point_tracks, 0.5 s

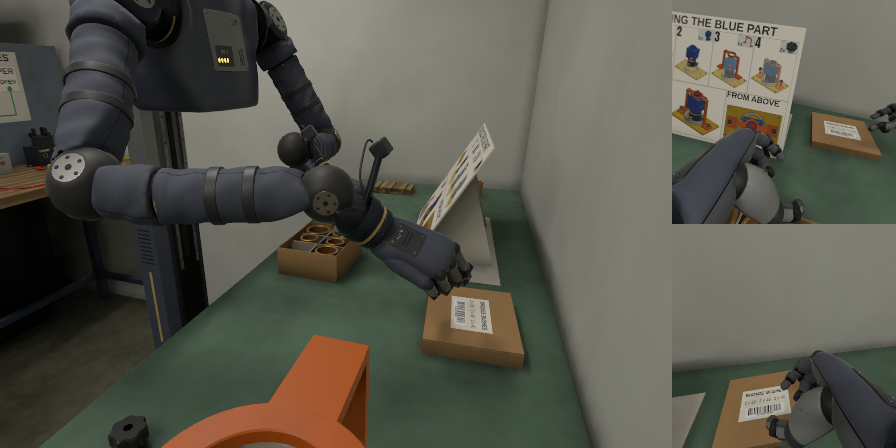R 159 74 610, 43 52 74, 77 22 -60, 22, tips 16 21 124, 15 73 125, 6 43 74, -10 41 65, -22 39 59. L 44 8 820, 14 92 -36, -98 7 -20, 35, tips 15 -12 124, 15 -81 125, 6 -43 74, -10 -40 66, -21 -40 59. Base. Camera 385, -1 -94 -34
0: (420.4, 232.1, 0.521)
1: (429.6, 269.1, 0.623)
2: (456.1, 277.5, 0.597)
3: (0.016, 0.021, 0.124)
4: (0.015, 0.073, 0.125)
5: (0.006, 0.043, 0.074)
6: (-0.010, 0.041, 0.065)
7: (-0.022, 0.039, 0.059)
10: (347.7, 173.7, 0.863)
11: (343.5, 228.1, 0.814)
12: (370.2, 226.0, 0.825)
13: (0.015, -0.012, 0.124)
14: (0.015, -0.081, 0.125)
15: (0.006, -0.043, 0.074)
16: (-0.010, -0.040, 0.066)
17: (-0.021, -0.040, 0.059)
base: (0.000, 0.000, 0.000)

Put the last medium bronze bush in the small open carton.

0: (418.3, 228.7, 0.524)
1: (427.9, 266.3, 0.626)
2: (454.7, 274.5, 0.600)
3: (0.015, 0.022, 0.124)
7: (-0.021, 0.040, 0.059)
10: (346.2, 172.7, 0.865)
11: (342.2, 226.7, 0.817)
12: (368.8, 224.6, 0.828)
13: (0.015, -0.013, 0.124)
14: (0.014, -0.082, 0.125)
15: (0.006, -0.043, 0.073)
base: (-0.001, 0.000, 0.004)
